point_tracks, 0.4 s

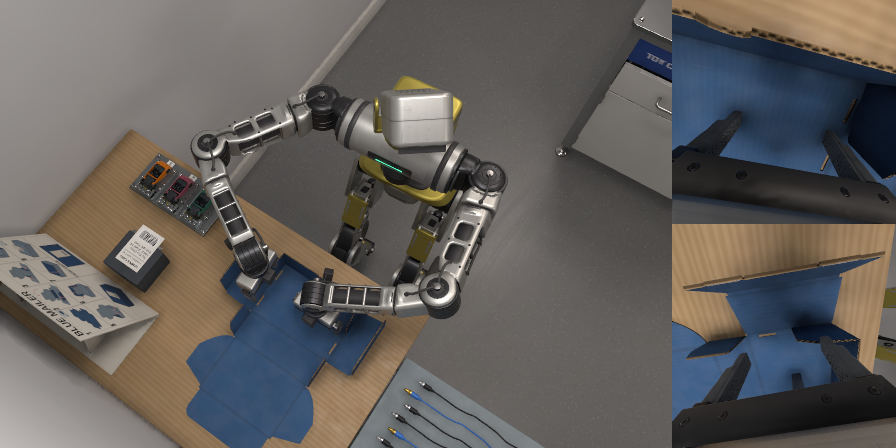R -188 146 1596, 3 37 93, 49 -81 31, 92. L -45 247 1631, 3 38 92, 83 51 -23, 107. Base. Camera 1615, -3 -38 -92
0: (254.8, 265.4, 1.485)
1: (250.2, 298.5, 1.579)
2: (273.4, 261.7, 1.614)
10: (315.4, 305.2, 1.520)
11: (338.1, 330.4, 1.616)
12: (298.1, 304.1, 1.645)
base: (0.000, 0.000, 0.000)

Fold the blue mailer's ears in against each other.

0: (253.0, 261.3, 1.462)
1: (247.8, 295.4, 1.555)
2: (272.1, 258.6, 1.590)
10: (315.6, 307.3, 1.536)
11: (338.4, 332.0, 1.632)
12: (298.7, 305.7, 1.662)
